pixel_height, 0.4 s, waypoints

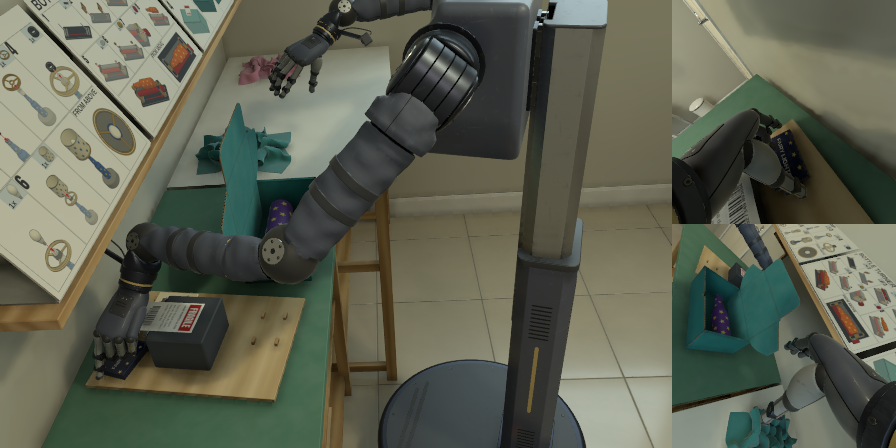R -154 627 1465, -40 91 -5, -58 -30 -76, 96, tips 15 -12 123, 21 106 124, 4 106 125, -13 107 122, -28 104 102. L -489 845 837, -20 98 7, 33 0 94, 68, tips 15 10 124, 15 -103 124, 6 -43 74, -10 -40 66, -21 -39 60. Base. Camera 881, -5 58 82, 100 9 0

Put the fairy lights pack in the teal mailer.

R296090253 L119352028500500500472t500485499i500514499m500500500r500500500l501500501 B500500500
